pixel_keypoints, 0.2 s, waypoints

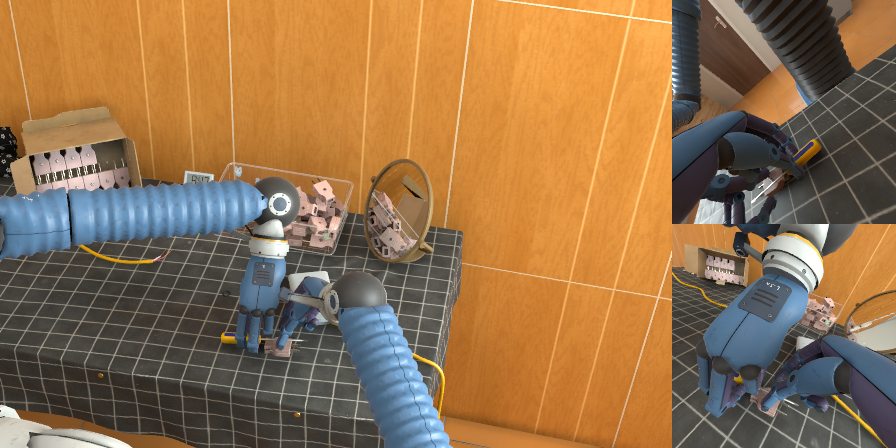R -88 181 1809, -53 64 55, 4 -63 77, 13, tips 15 19 145, 15 61 142, 6 33 83, -8 23 71. L -143 189 1810, -9 77 63, 7 -63 77, 11, tips 15 -28 145, 24 -55 143, 6 -52 142, -9 -36 58. Camera 1936, 3 -77 -64

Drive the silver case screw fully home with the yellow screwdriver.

R484594500446671499448647501t496497500i500500500m501502498r500501499 L418588500416658498414672502t503473497i496516493m499511494r500501500
